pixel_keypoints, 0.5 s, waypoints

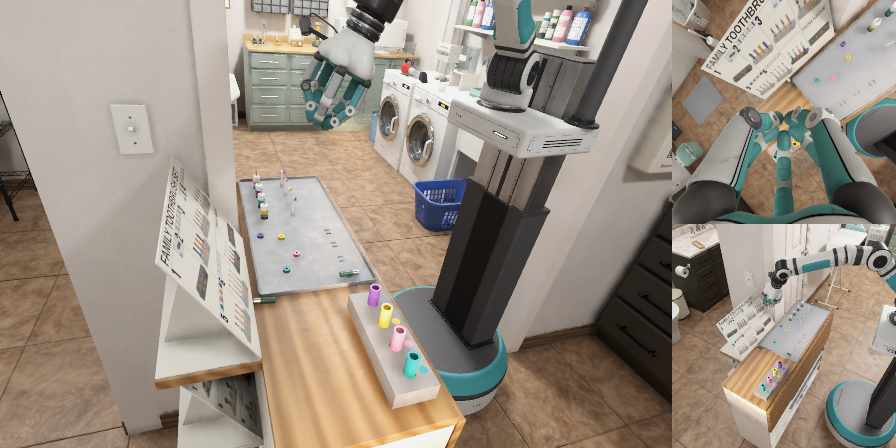R -28 -191 674, -46 79 41, 87 31 38, 12, tips 0 -14 147, 14 -5 146, 8 11 146, -8 11 147, -14 -4 146. Base. Camera 632, 9 -84 -53

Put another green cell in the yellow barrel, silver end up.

R514244499474335499490347499t500500500i500500500m500500500r500500501l501500500 B574538499
